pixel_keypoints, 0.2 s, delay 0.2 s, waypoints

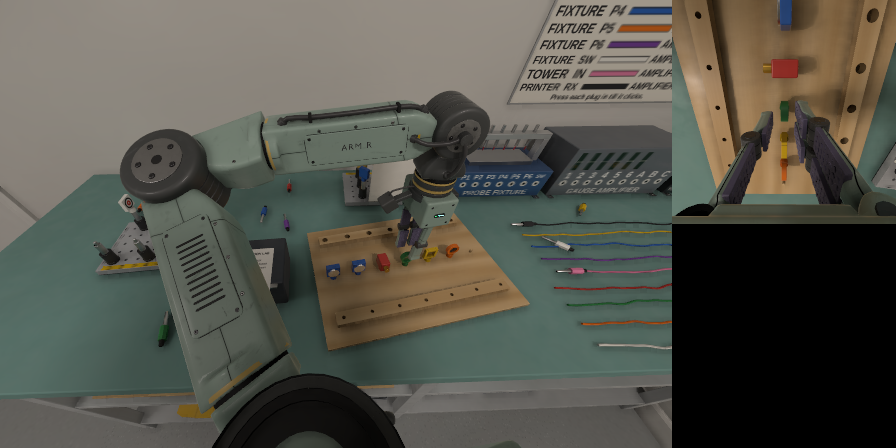R 153 44 496, 0 71 70, -21 -69 70, 25. Base. Camera 451, 0 -71 -70

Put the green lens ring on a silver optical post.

R588467514577547512568523511 B499500500
